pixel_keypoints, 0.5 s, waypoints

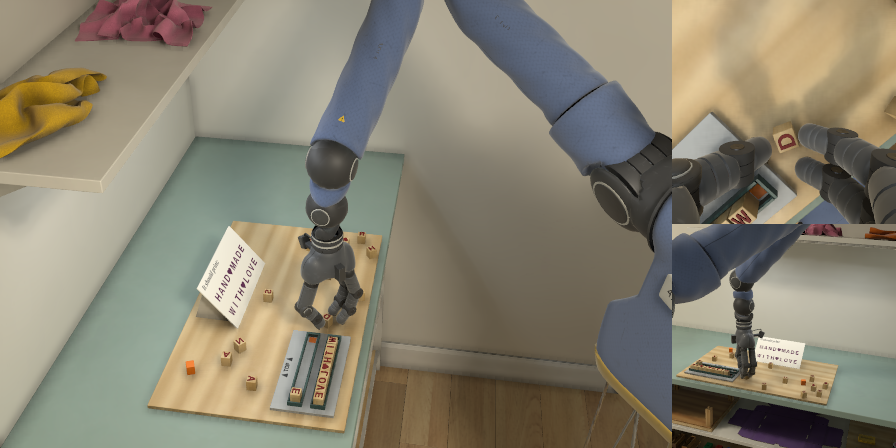R -15 181 1638, 1 81 59, 83 -34 45, 20, tips 0 -22 177, 15 21 178, -15 21 178. Base. Camera 1920, 1 -82 -57

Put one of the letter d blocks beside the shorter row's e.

R491568503487641506496634500t500509498i500492498m500492499 B500500500
